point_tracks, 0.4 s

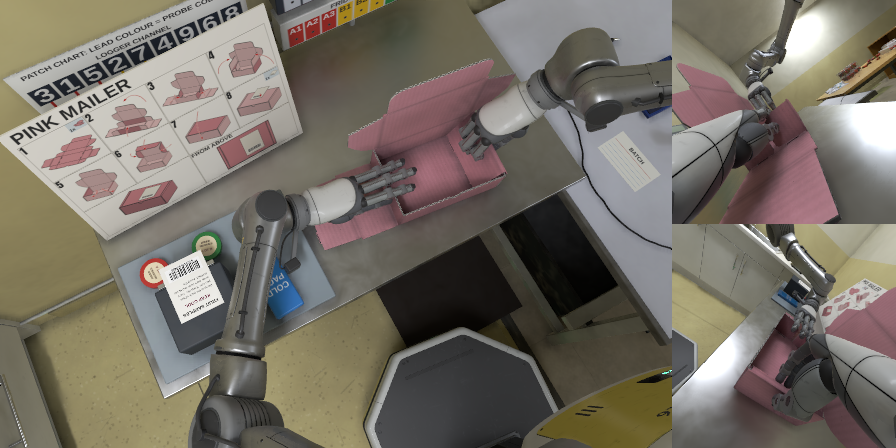R 275 -138 990, -2 26 96, -94 33 -11, 16, tips 16 35 134, 24 66 134, 7 68 134, -11 65 131. L 62 -32 1035, 52 3 85, -77 45 46, 38, tips 30 -104 102, 30 -151 109, 5 -166 110, -20 -155 108. Base. Camera 975, 0 -28 -96
0: (506.9, 117.9, 0.874)
1: (494.4, 144.3, 0.992)
2: (476.7, 150.6, 0.988)
3: (0.016, 0.035, 0.134)
4: (0.024, 0.066, 0.134)
5: (0.007, 0.068, 0.134)
6: (-0.011, 0.065, 0.131)
10: (334.8, 202.8, 0.932)
11: (355.8, 213.4, 1.048)
12: (379.9, 199.4, 1.022)
13: (0.030, -0.104, 0.102)
14: (0.030, -0.151, 0.109)
15: (0.005, -0.166, 0.110)
16: (-0.020, -0.155, 0.108)
base: (0.000, 0.000, 0.000)

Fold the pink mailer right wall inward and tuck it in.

0: (503.3, 121.6, 0.884)
1: (493.1, 148.5, 1.001)
2: (474.0, 155.0, 0.997)
3: (0.016, 0.034, 0.134)
4: (0.024, 0.068, 0.135)
5: (0.007, 0.069, 0.134)
6: (-0.011, 0.066, 0.131)
10: (334.6, 202.8, 0.939)
11: (354.8, 215.1, 1.054)
12: (379.1, 200.6, 1.029)
13: (0.030, -0.105, 0.101)
14: (0.030, -0.155, 0.105)
16: (-0.022, -0.151, 0.112)
